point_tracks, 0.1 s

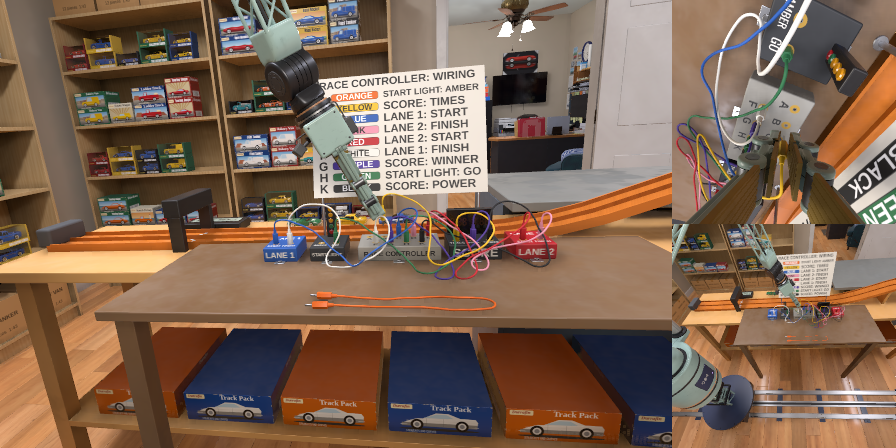R 86 -37 911, 53 81 26, -10 -25 96, 11. Base. Camera 303, -7 -97 -25
0: (345.3, 163.0, 0.880)
1: (373.6, 208.4, 0.896)
2: (371.0, 205.6, 0.926)
base: (0.000, 0.000, 0.000)

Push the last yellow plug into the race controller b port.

0: (345.7, 172.6, 0.885)
1: (373.7, 216.7, 0.908)
2: (371.9, 214.6, 0.927)
